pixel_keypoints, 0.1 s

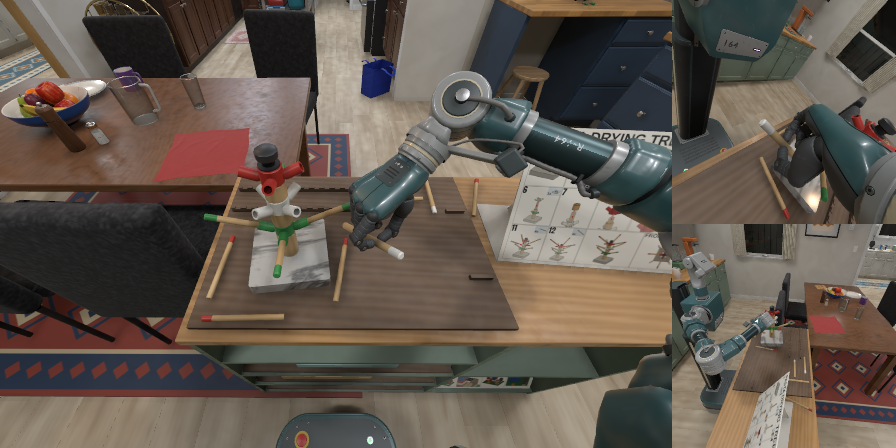R 59 34 405, -11 77 63, -84 27 -47, 1, tips 18 35 106, 18 57 108, 6 45 63, -10 43 56, -22 41 51. Base. Head 0 50. Camera 533, 0 -64 -77

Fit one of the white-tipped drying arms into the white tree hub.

R522393458511507446503512445t501508497i502492496m500500500r499500500l500500500 B500500500 E499500
